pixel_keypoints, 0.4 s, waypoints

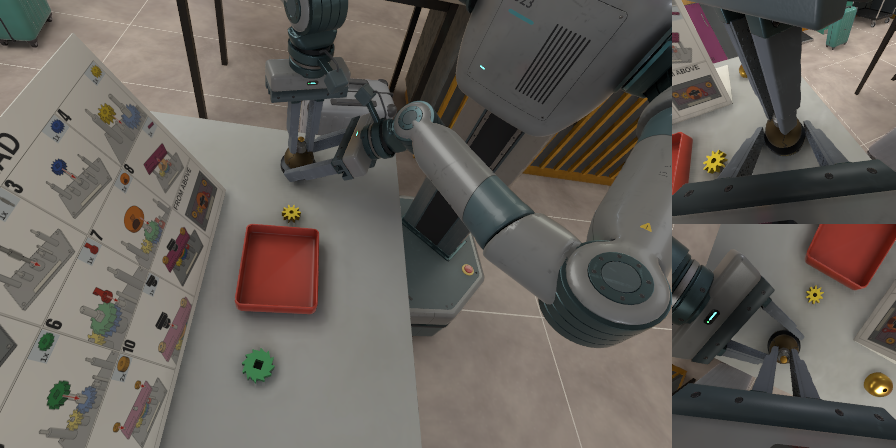R -68 -155 689, -16 56 81, -94 18 -31, 22. L -75 -129 729, -82 11 56, 29 -76 58, 73. Base. Camera 553, 16 -56 -81

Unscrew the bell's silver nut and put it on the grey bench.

R470299499477382493451375505 L512387501469387497456426505 B500500500
